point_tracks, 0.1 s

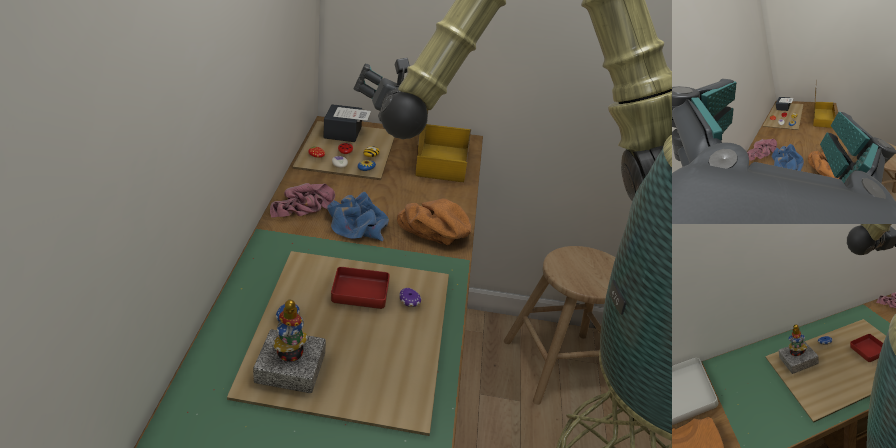R 114 -294 1551, -5 -41 91, 91 35 21, 112. Camera 1112, 3 -83 -55
0: (395.3, 99.6, 1.442)
1: (360.1, 73.4, 1.537)
2: (415.6, 97.4, 1.565)

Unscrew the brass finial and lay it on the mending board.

0: (391.5, 101.5, 1.407)
1: (349.2, 82.7, 1.503)
2: (406.4, 104.1, 1.536)
